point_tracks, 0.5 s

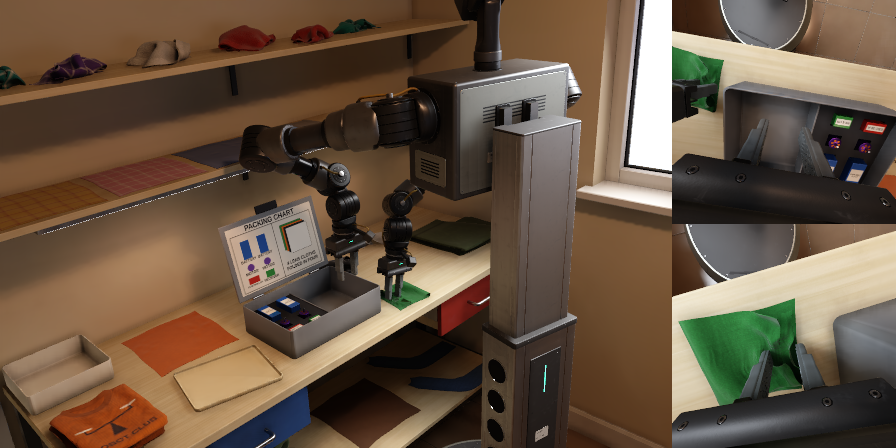R 178 218 1998, -5 96 27, -76 14 -64, 32. L 33 142 1840, 7 93 36, -77 28 -57, 41. Base. Camera 1746, -7 -93 -36
0: (394.8, 256.4, 1.966)
1: (397.8, 291.0, 2.014)
2: (386.2, 294.5, 1.981)
10: (343.9, 233.9, 1.797)
11: (338.6, 275.8, 1.823)
12: (354.5, 268.9, 1.858)
base: (0.000, 0.000, 0.000)

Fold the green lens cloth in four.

0: (390.2, 258.6, 1.953)
1: (392.0, 294.0, 2.000)
2: (379.6, 296.9, 1.964)
10: (343.8, 233.9, 1.796)
11: (338.5, 275.9, 1.823)
12: (354.4, 269.0, 1.858)
